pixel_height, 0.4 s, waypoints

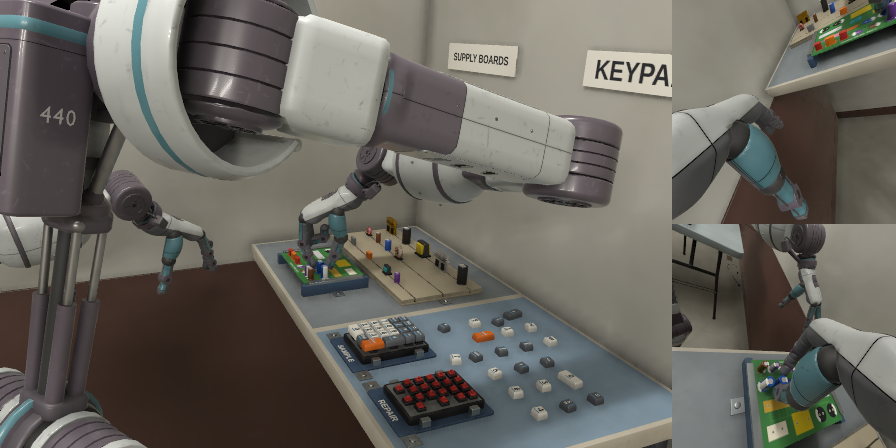R -26 471 1160, -3 100 1, -97 -3 22, 7, tips 22 38 153, 24 76 155, 9 56 79. L -332 542 1227, 1 100 5, -57 5 -82, 119, tips 21 14 152, 30 -130 154, 6 -130 154. Base. Camera 528, 1 32 95, 100 -2 0

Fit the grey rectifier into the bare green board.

R321252071500500500506t500495500i499506500m500497509 Li500500500m500500500 B499500500
